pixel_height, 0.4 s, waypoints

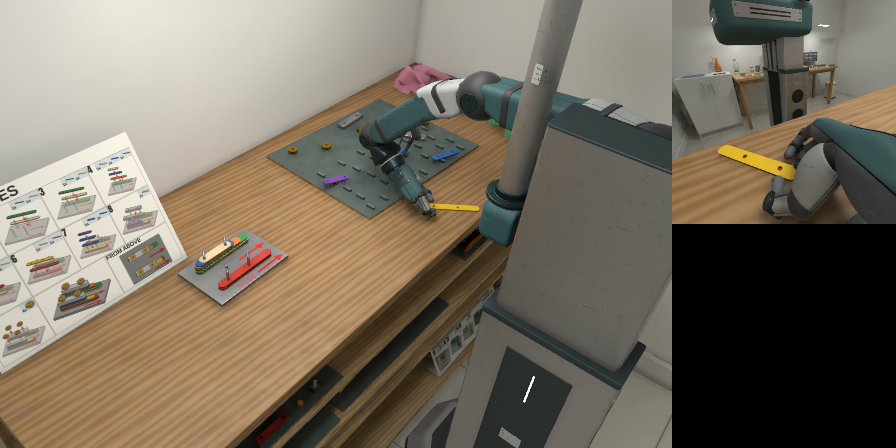R 275 925 1185, 69 72 1, 2 0 -100, 17, tips 17 24 107, 17 69 108, 6 44 70. Base. Camera 924, 2 64 77, 100 -3 0

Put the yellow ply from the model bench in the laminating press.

R433206001500500500501t500500501i500501500m500500504 B500500500
